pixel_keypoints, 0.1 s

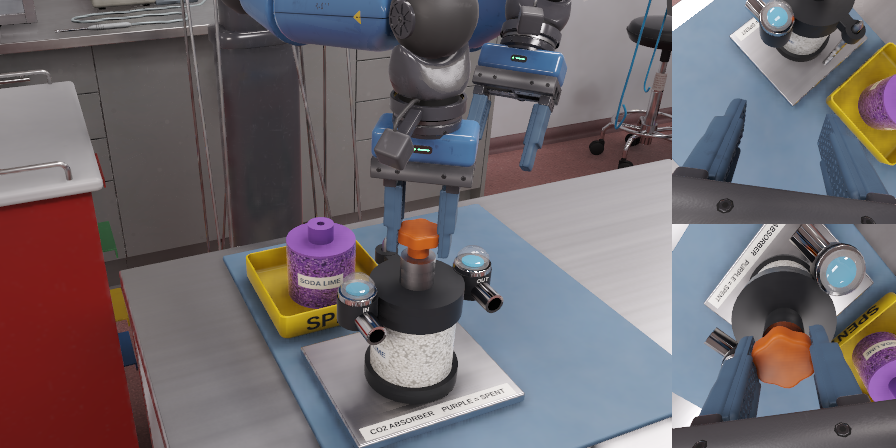R 84 15 715, 0 87 49, -97 -12 21, 39. L 191 -83 831, -27 96 -1, -88 -24 42, 59. Base. Camera 555, 0 -87 -49

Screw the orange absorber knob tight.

R589355500606525501559516499 L687248500 B500500500
